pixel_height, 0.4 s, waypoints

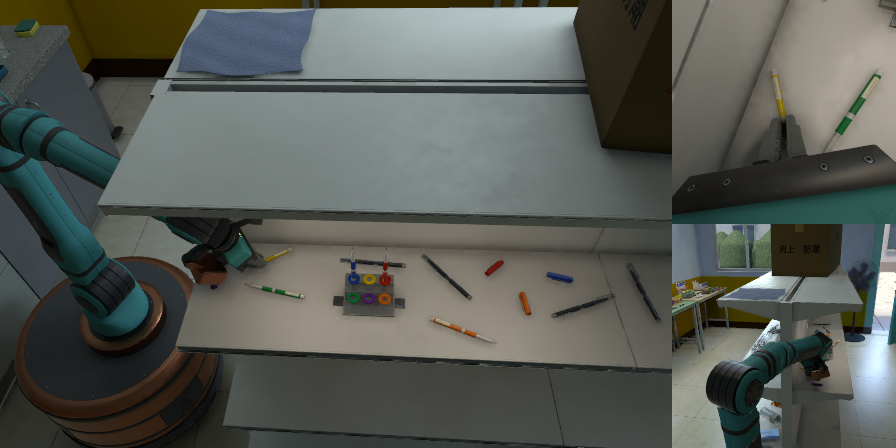R -209 907 710, 39 89 22, 49 0 -87, 9. Base. Camera 923, -3 74 67, 100 4 0

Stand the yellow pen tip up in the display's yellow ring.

R263254054507486488498
